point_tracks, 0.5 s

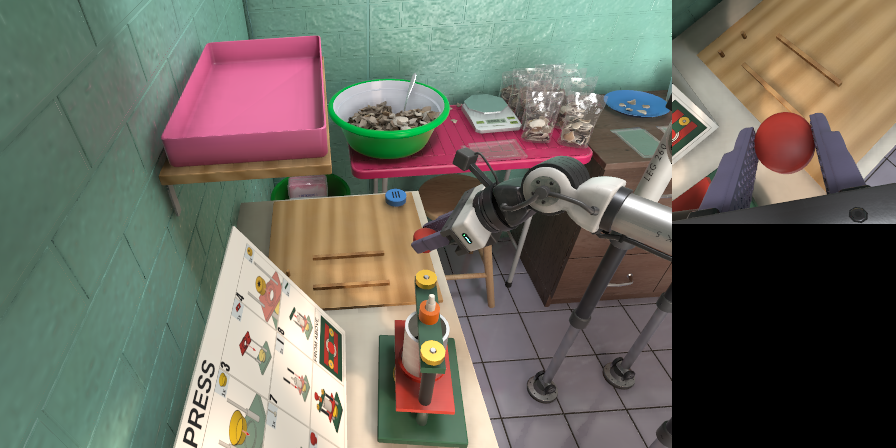R 148 21 735, -58 31 75, 51 -58 64, 39. Base. Camera 678, -5 -75 -65
0: (486.3, 211.3, 0.645)
1: (418.2, 246.8, 0.716)
2: (432.1, 225.2, 0.754)
base: (0.000, 0.000, 0.000)

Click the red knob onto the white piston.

0: (501.6, 189.3, 0.559)
1: (423.4, 236.6, 0.623)
2: (431.1, 214.6, 0.657)
